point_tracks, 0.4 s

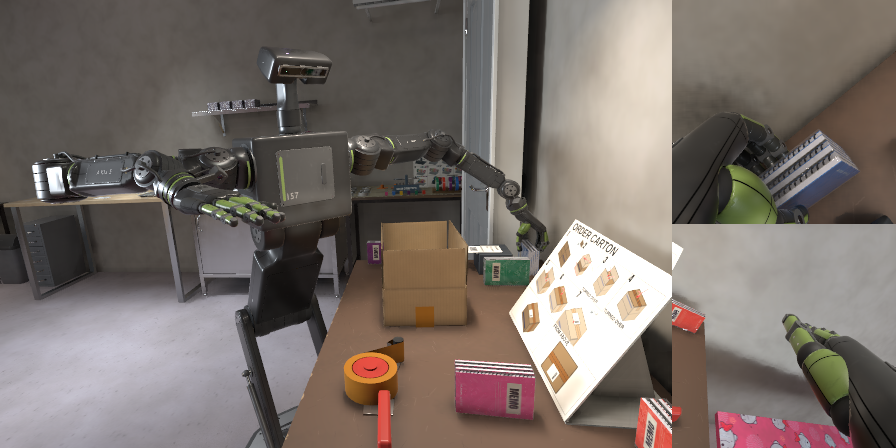R -143 45 629, 43 90 -7, 68 -37 -63, 28, tips 56 104 74, 26 141 100, 4 154 102, -18 145 98, -40 123 85. L 669 88 1390, -10 96 27, -96 -16 22, 41, tips 15 -19 124, 21 -74 126, 4 -75 125, -12 -74 121, -27 -79 110. Base. Camera 528, -7 -97 -23
0: (212.8, 183.1, 0.638)
1: (235.8, 256.4, 0.645)
2: (252.4, 246.3, 0.614)
3: (0.056, 0.104, 0.074)
4: (0.026, 0.141, 0.100)
5: (0.004, 0.154, 0.102)
6: (-0.018, 0.145, 0.098)
7: (-0.040, 0.123, 0.085)
10: (535.9, 215.0, 1.358)
11: (518.5, 246.8, 1.397)
12: (537.2, 249.9, 1.383)
13: (0.015, -0.019, 0.124)
14: (0.021, -0.074, 0.126)
15: (0.004, -0.075, 0.125)
16: (-0.012, -0.074, 0.121)
17: (-0.027, -0.079, 0.110)
base: (0.000, 0.000, 0.000)

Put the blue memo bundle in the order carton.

0: (212.7, 183.1, 0.638)
1: (235.8, 256.4, 0.645)
2: (252.5, 246.3, 0.614)
4: (0.027, 0.144, 0.096)
5: (0.005, 0.153, 0.103)
6: (-0.018, 0.144, 0.098)
10: (535.8, 215.0, 1.358)
11: (519.9, 247.1, 1.396)
12: (535.7, 249.6, 1.384)
13: (0.015, -0.026, 0.124)
14: (0.021, -0.075, 0.126)
15: (0.004, -0.067, 0.126)
16: (-0.012, -0.067, 0.121)
17: (-0.027, -0.074, 0.110)
